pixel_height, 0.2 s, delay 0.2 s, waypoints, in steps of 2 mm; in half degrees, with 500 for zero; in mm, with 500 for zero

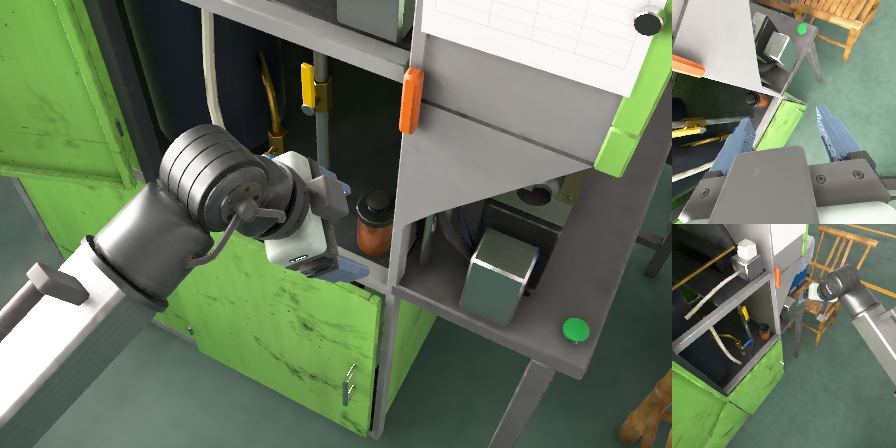R 4 648 439, 46 82 32, 21 26 -94, 80. Camera 1805, 0 82 57, 100 0 0

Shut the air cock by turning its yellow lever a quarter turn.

R305209573507476477492
